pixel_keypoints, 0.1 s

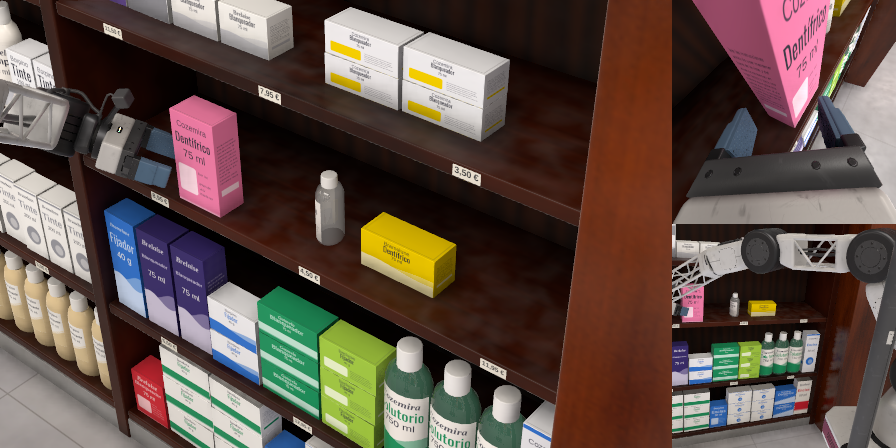R -275 -103 1825, 94 32 14, -8 58 -81, 77. Camera 1036, -2 -81 -58

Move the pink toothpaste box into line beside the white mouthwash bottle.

R271357512347378506329424507
